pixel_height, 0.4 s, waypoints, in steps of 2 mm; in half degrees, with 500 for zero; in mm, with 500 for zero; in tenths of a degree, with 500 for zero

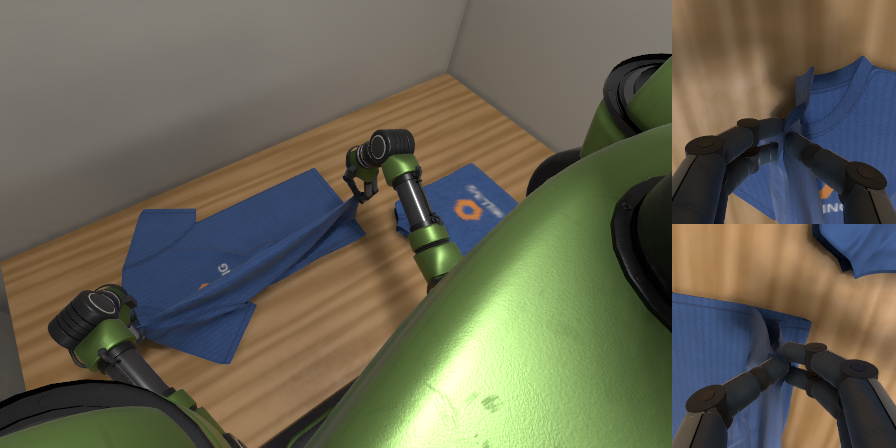R 82 796 646, 0 100 0, 74 0 -68, 0, tips 0 -5 142, 12 6 144, -12 6 144. L -420 837 288, 1 100 0, -38 1 92, 0, tips 0 7 142, 12 -9 145, -12 -8 144. Base. Camera 1769, 2 82 57, 100 -3 0

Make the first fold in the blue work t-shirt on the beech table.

R366211466500502500500t500521487i500482491m500483491 L135327466t500478487i500520491m500516492 B500500500
